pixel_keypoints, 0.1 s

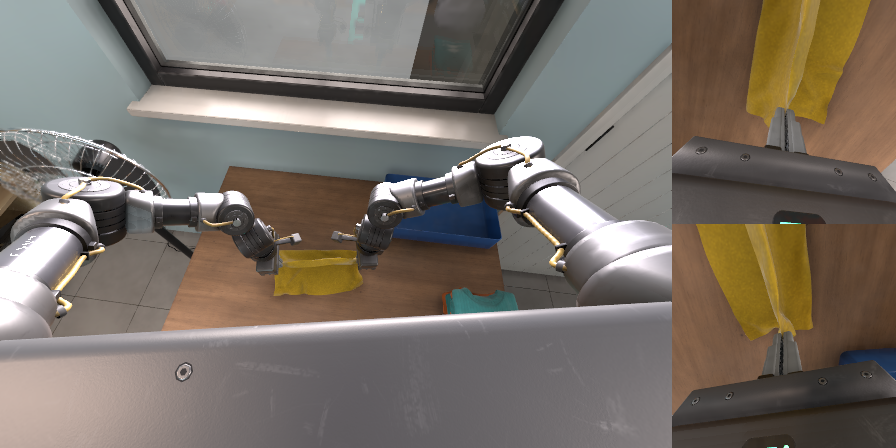R 73 106 825, -9 42 90, -5 -91 41, 2. L -174 118 818, 9 41 91, 5 91 -41, 2. Base. Camera 855, 0 -48 -88

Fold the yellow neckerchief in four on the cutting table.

R529539507523562507523556502 L431547507442569507442562502
